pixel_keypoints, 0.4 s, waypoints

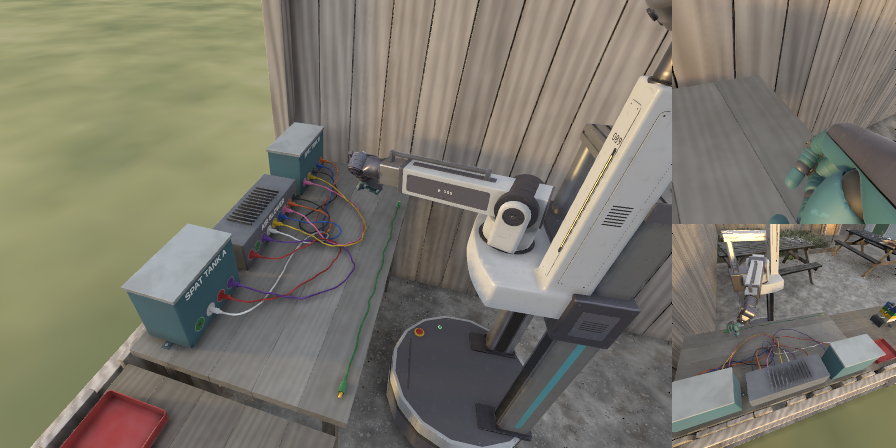R 129 -146 1479, -26 47 84, 93 -11 35, 11, tips 17 27 104, 18 68 105, 6 36 87, -8 32 78, -18 32 70. Base. Camera 902, 2 -78 -62

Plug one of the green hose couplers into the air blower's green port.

R558433497549457505556458498t499500501i500500500m500499500r500500499l500500500 B500500500
